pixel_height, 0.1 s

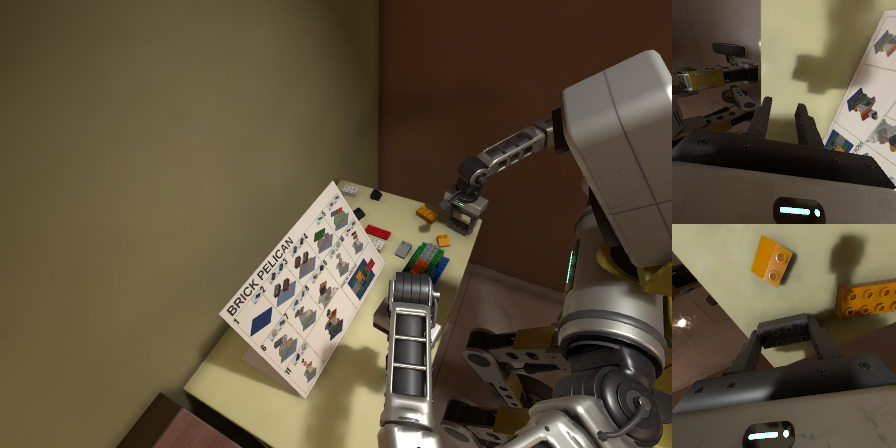R 310 832 734, 0 100 0, -72 0 70, 62. L 77 696 295, 0 100 0, -82 0 58, 33. Base. Camera 851, -6 73 68, 100 8 0

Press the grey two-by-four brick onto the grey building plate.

R459219043500510500490
